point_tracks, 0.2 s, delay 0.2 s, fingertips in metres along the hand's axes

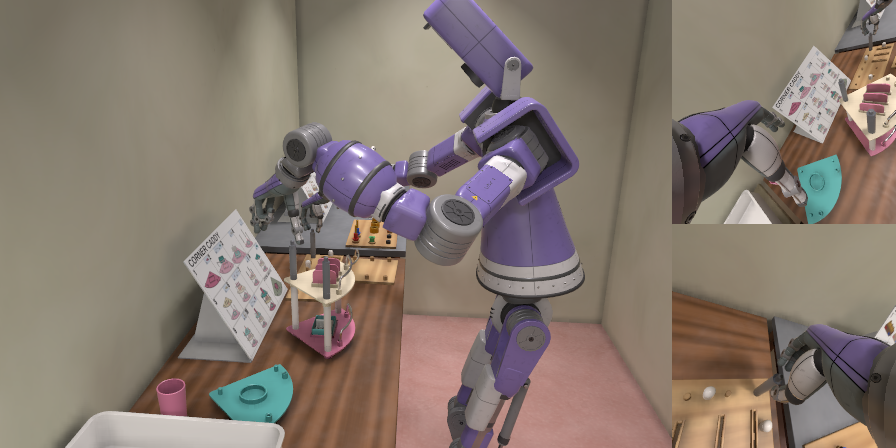R -82 13 2043, 2 95 32, -79 -18 58, 33, tips 15 23 124, 23 71 125, 7 70 126, -10 40 66. L -115 17 1186, 1 95 32, 73 21 -65, 96, tips 15 12 123, 24 -105 124, 6 -106 125, -10 -41 66. Base. Camera 1566, -1 -95 -32
0: (310.4, 193.4, 2.005)
1: (317.2, 228.0, 2.027)
2: (305.7, 225.2, 2.058)
3 thumb: (0.015, 0.023, 0.124)
4 index: (0.023, 0.071, 0.125)
5 middle: (0.007, 0.070, 0.126)
6 ring: (-0.010, 0.040, 0.066)
10: (275.7, 173.7, 1.148)
11: (298.1, 237.8, 1.149)
12: (259.6, 225.3, 1.224)
13 thumb: (0.015, 0.012, 0.123)
14 index: (0.024, -0.105, 0.124)
15 middle: (0.006, -0.106, 0.125)
16 ring: (-0.010, -0.041, 0.066)
base: (0.000, 0.000, 0.000)

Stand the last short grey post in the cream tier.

0: (310.7, 203.8, 2.014)
1: (316.0, 237.7, 2.041)
2: (307.0, 235.3, 2.065)
3 thumb: (0.015, 0.029, 0.124)
4 index: (0.023, 0.064, 0.125)
5 middle: (0.007, 0.063, 0.126)
6 ring: (-0.010, 0.041, 0.065)
10: (275.6, 173.6, 1.148)
11: (298.0, 237.8, 1.149)
12: (259.5, 225.2, 1.224)
14 index: (0.024, -0.106, 0.124)
16 ring: (-0.010, -0.040, 0.066)
